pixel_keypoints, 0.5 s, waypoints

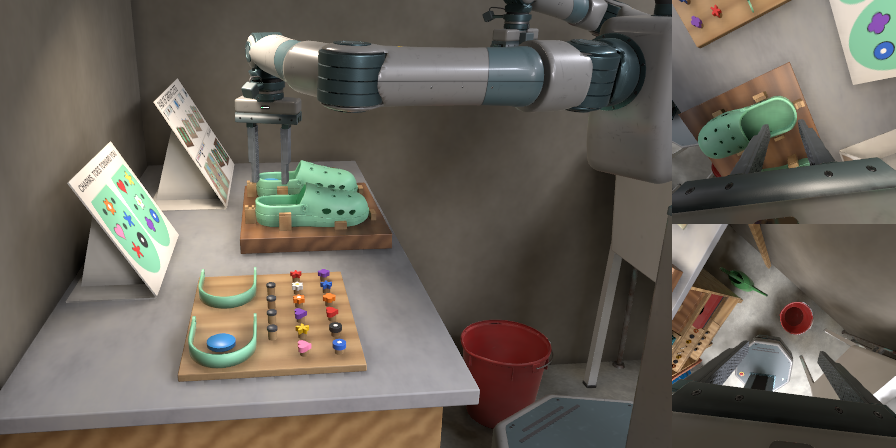R 461 -343 1697, 0 94 34, 80 -20 57, 128. L -139 -100 1361, -1 94 35, -99 -7 15, 53. Base. Camera 501, 0 -94 -34

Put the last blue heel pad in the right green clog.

R676236500 L413391348400481363432492342 B500500500
